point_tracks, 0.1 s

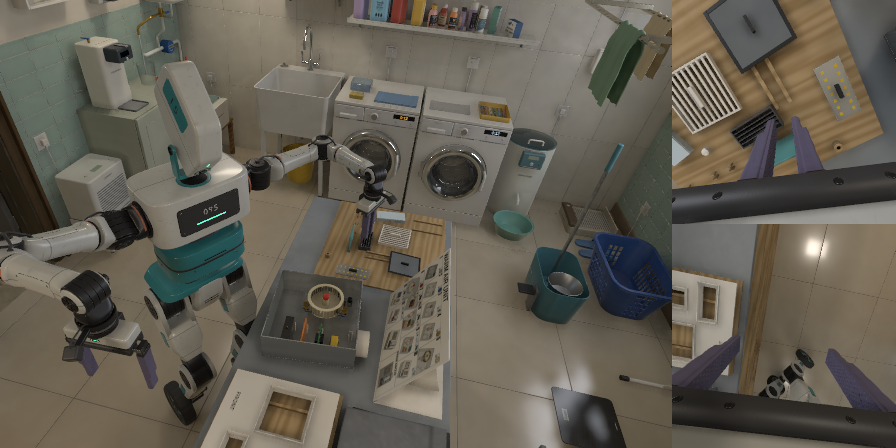R -461 324 895, -7 79 61, -98 -16 10, 128. L 117 32 1585, -7 79 61, -56 48 -68, 23. Base. Camera 1105, 7 -79 -61
0: (106.1, 339.2, 0.822)
1: (153.4, 380.4, 0.888)
2: (89.2, 367.0, 0.903)
10: (369.7, 205.8, 1.512)
11: (362.9, 234.2, 1.571)
12: (368.6, 228.7, 1.600)
base: (0.000, 0.000, 0.000)

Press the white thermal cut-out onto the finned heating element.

0: (106.3, 339.2, 0.822)
1: (153.4, 380.5, 0.888)
2: (89.3, 367.1, 0.902)
10: (371.7, 200.3, 1.558)
11: (366.7, 228.6, 1.615)
12: (369.0, 222.4, 1.648)
